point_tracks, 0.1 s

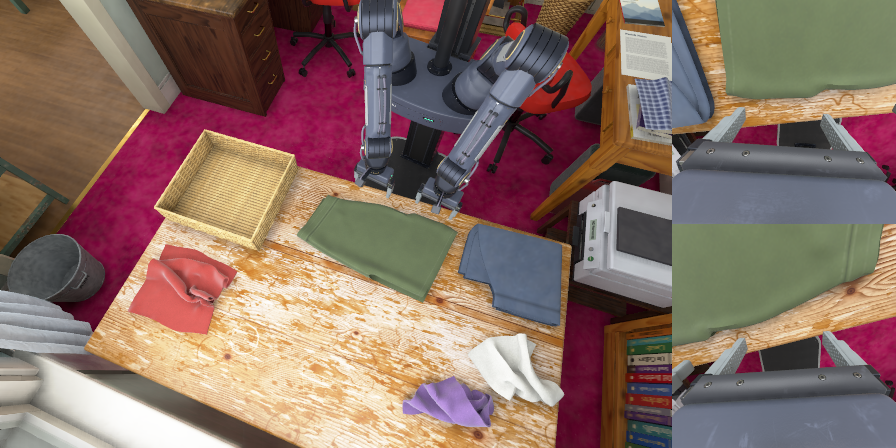R 129 -130 1145, 4 42 91, -86 -45 25, 110. L 331 -55 1102, 4 41 91, -85 -46 25, 110. Base. Camera 1837, -4 -41 -91
0: (374.4, 165.9, 1.036)
1: (388.8, 193.7, 1.129)
2: (355.7, 177.9, 1.161)
10: (443.0, 188.6, 0.992)
11: (416.1, 198.0, 1.118)
12: (451.9, 215.5, 1.086)
base: (0.000, 0.000, 0.000)

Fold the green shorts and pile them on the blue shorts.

0: (374.1, 165.5, 1.037)
1: (388.5, 193.4, 1.130)
2: (355.5, 177.5, 1.162)
10: (442.7, 188.2, 0.992)
11: (415.8, 197.6, 1.118)
12: (451.6, 215.1, 1.086)
base: (0.005, 0.007, -0.011)
